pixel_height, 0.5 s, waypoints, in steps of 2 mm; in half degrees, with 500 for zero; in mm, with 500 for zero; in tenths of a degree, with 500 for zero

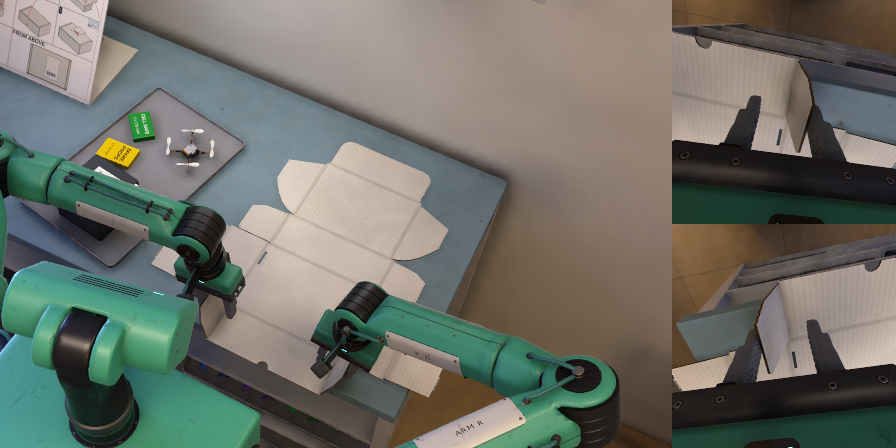R 116 1467 737, -12 99 6, -89 -14 43, 46. L -97 1468 843, 12 99 -6, -89 13 44, 46. Base. Camera 2356, 6 82 57, 100 -8 0

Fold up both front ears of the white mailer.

R309350442535497518494 L242318442508503461494 B500500500
